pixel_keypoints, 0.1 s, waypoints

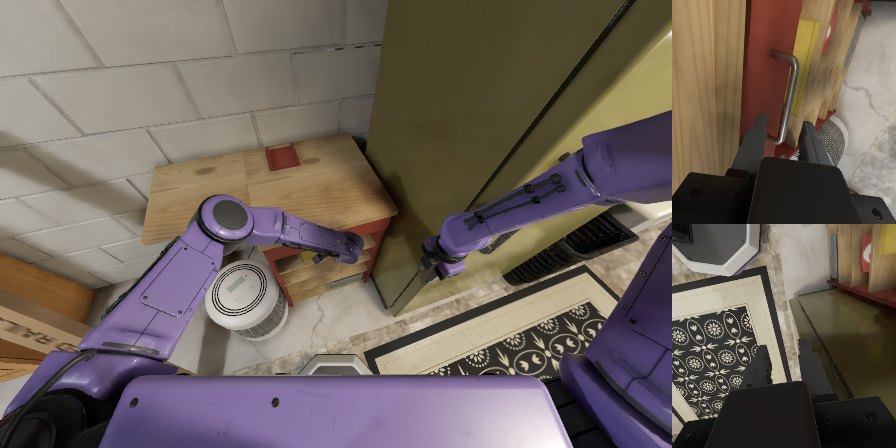R 253 133 621, -3 56 83, -31 -79 53, 32. L -4 79 834, -18 6 98, 24 97 -1, 36. Base. Head 0 54. Camera 1533, 2 -58 -81

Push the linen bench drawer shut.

R609541500595583500585558500 L506536457500548462495520463 B500500500 E500499
